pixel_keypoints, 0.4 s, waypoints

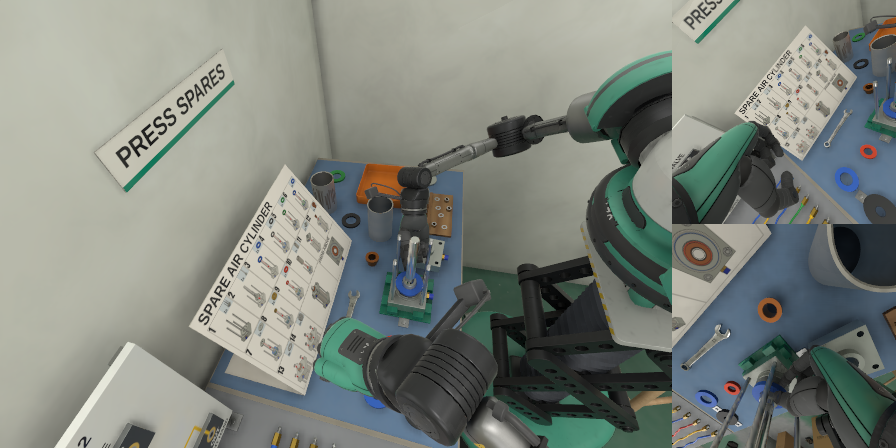R 175 111 767, -2 91 -41, 11 41 90, 0, tips 15 39 125, 16 58 126, 7 44 68, -10 42 60, -22 41 54. L 33 196 447, 10 66 74, 76 43 -48, 12, tips 18 -28 106, 17 -66 108, 6 -44 74, -10 -41 66, -22 -39 60. Base. Camera 729, -10 -67 -74

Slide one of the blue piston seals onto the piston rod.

R568498501572564502571567502t500497500i500503500m500500500r500500499l500500499 L518654500t500500500i500500500m500501499r500500500l500500500 B500500500
